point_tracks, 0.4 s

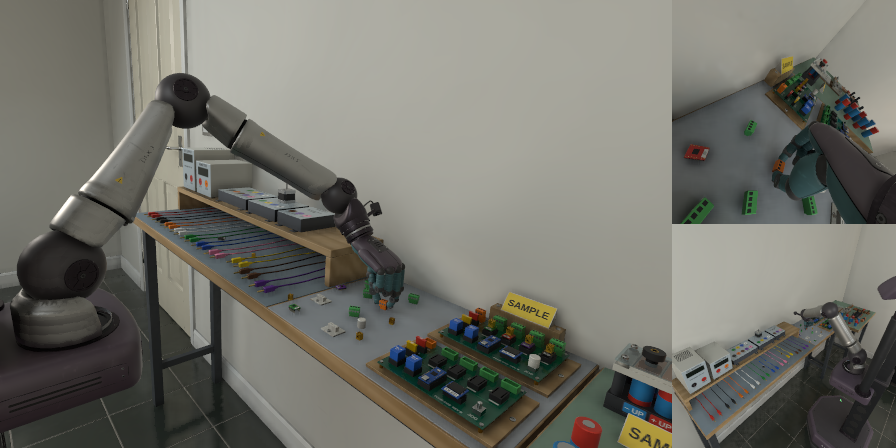R 100 157 846, -2 98 22, 77 15 -61, 6, tips 15 31 124, 15 61 126, 6 43 74, -10 40 66, -21 39 60. Base. Camera 375, 6 -97 -24
0: (386.0, 243.1, 0.820)
1: (378.0, 297.3, 0.854)
2: (388.7, 300.7, 0.838)
3: (0.015, 0.031, 0.124)
4: (0.015, 0.061, 0.126)
5: (0.006, 0.043, 0.074)
6: (-0.010, 0.040, 0.066)
7: (-0.021, 0.039, 0.060)
base: (0.000, 0.000, 0.000)

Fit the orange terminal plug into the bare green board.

0: (386.0, 243.0, 0.820)
1: (379.2, 297.6, 0.853)
2: (387.4, 300.2, 0.840)
3: (0.017, 0.051, 0.117)
4: (0.019, 0.041, 0.118)
5: (0.006, 0.043, 0.071)
6: (-0.010, 0.040, 0.063)
7: (-0.021, 0.039, 0.057)
